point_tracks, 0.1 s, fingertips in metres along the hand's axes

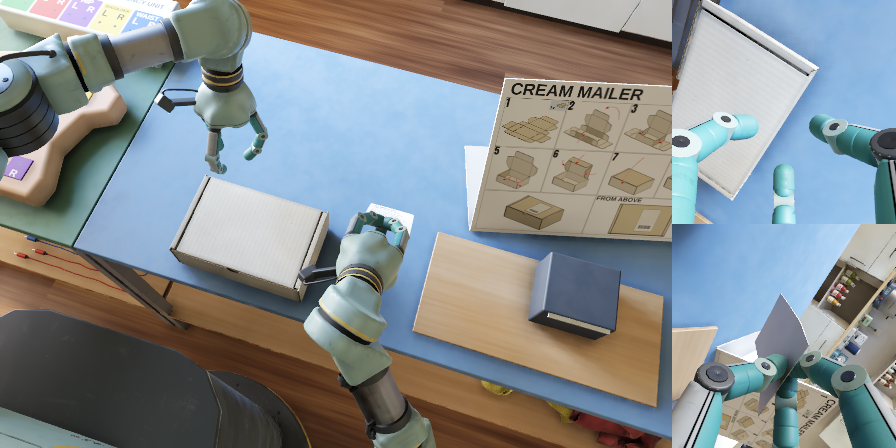R 71 3 801, 26 -48 84, 19 -83 -53, 0, tips 0 -5 144, 5 4 145, -4 5 146. L -182 -119 889, -10 63 77, -67 -62 41, 46, tips 0 31 146, 27 -16 146, -27 -16 146. Base. Camera 921, 1 -40 -92
0: (365.2, 267.9, 0.700)
1: (379.9, 230.3, 0.806)
2: (382.9, 219.6, 0.796)
3 thumb: (0.000, -0.005, 0.144)
4 index: (0.005, 0.004, 0.145)
5 middle: (-0.004, 0.005, 0.146)
10: (223.7, 95.9, 0.796)
11: (217.3, 142.5, 0.902)
12: (239.9, 164.2, 0.875)
13 thumb: (0.000, 0.031, 0.146)
14 index: (0.027, -0.016, 0.146)
15 middle: (-0.027, -0.016, 0.146)
base: (0.000, 0.000, 0.000)

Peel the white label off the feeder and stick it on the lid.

0: (310.6, 257.8, 0.714)
1: (330.3, 230.6, 0.831)
2: (337.7, 196.2, 0.793)
3 thumb: (0.000, 0.022, 0.123)
4 index: (-0.030, -0.017, 0.108)
5 middle: (0.032, -0.018, 0.106)
10: (223.7, 96.0, 0.795)
11: (217.4, 142.7, 0.902)
12: (239.8, 164.3, 0.875)
